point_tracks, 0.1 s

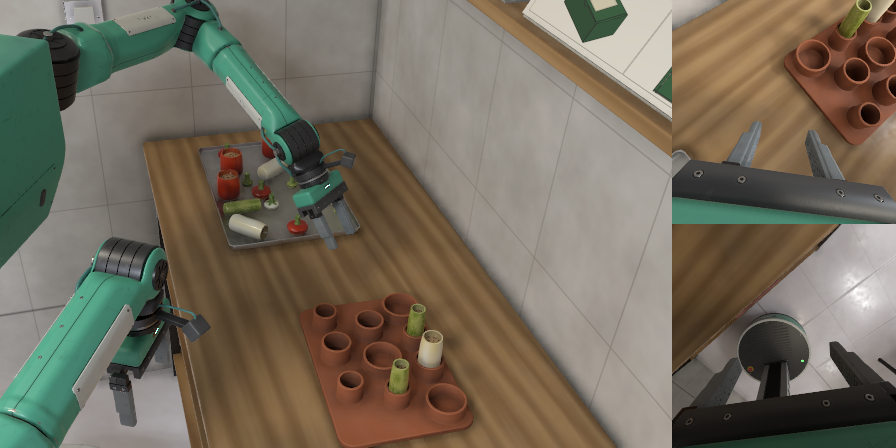R -267 226 1077, -5 82 57, -19 55 -81, 110. L 9 23 1541, 41 88 25, -54 46 -71, 55. Base. Camera 1854, 5 -82 -57
0: (136.4, 320.3, 1.008)
1: (162.3, 352.1, 1.129)
2: (125.6, 419.2, 1.024)
10: (314.4, 181.6, 1.511)
11: (329.1, 243.6, 1.515)
12: (349.2, 226.0, 1.568)
base: (0.000, 0.000, 0.000)

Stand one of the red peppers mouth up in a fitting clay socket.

0: (136.3, 320.3, 1.008)
1: (162.1, 352.0, 1.129)
2: (125.5, 419.3, 1.024)
10: (297.2, 166.3, 1.549)
11: (310.7, 227.1, 1.559)
12: (329.3, 208.8, 1.618)
